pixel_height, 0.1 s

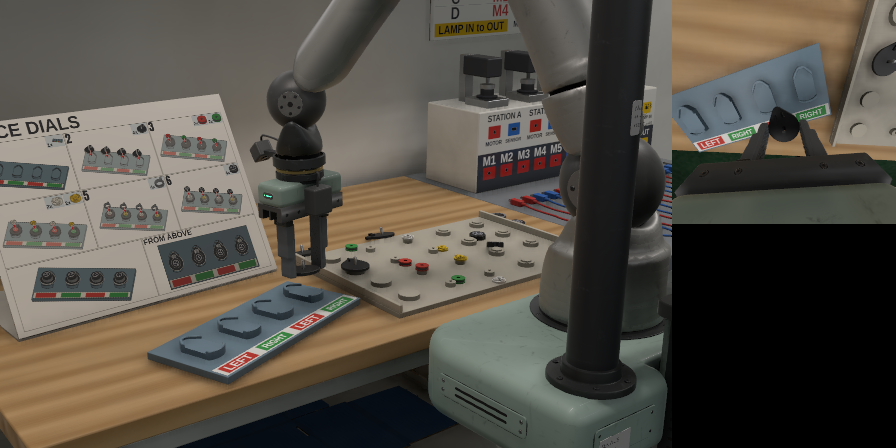R -45 423 1192, 3 100 -1, 71 -1 70, 44. Base. Camera 507, 0 29 96, 100 0 0

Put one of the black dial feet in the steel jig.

R275272084499502499491 B500500500
